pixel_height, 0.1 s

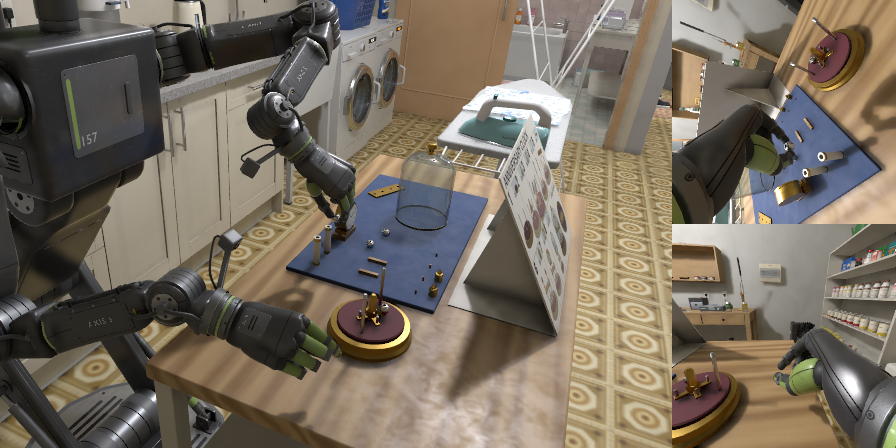R 21 519 592, 73 64 22, 60 -46 -66, 0, tips 15 37 124, 16 57 126, 6 44 75, -10 40 66, -21 39 59. L 29 472 916, 22 91 34, -85 0 52, 4, tips 15 -33 124, 16 -60 125, 6 -44 66, -10 -42 58, -22 -41 53. Base. Camera 596, 3 47 88, 100 -6 0

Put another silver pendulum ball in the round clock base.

R327349077500500500501t500500500i500500500m500500500r500501500l500500500 L338216128500519500496t501496499i501505499m500500499r500500499l501499499 B500500500
